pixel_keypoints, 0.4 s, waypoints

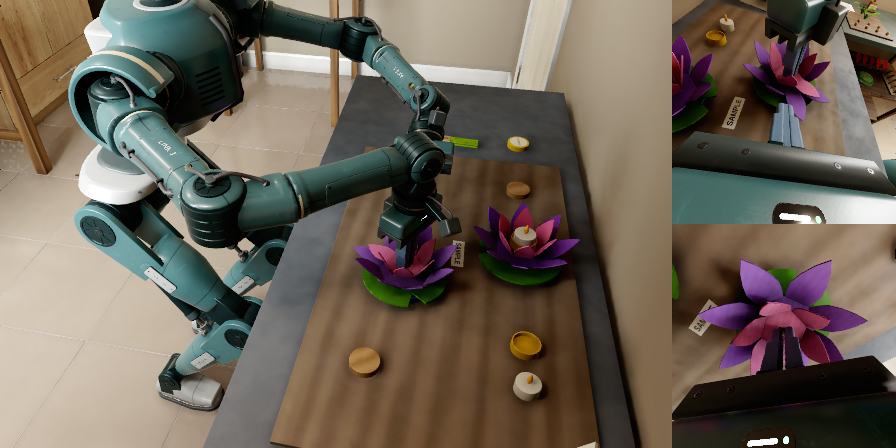R 118 60 964, -2 76 65, -67 48 -57, 5. L 148 -39 1034, -17 93 -32, -98 -12 16, 0. Base. Camera 1472, -1 -76 -65

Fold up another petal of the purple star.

R576458491573538488564544495 L583400533570484534580486534 B500500500
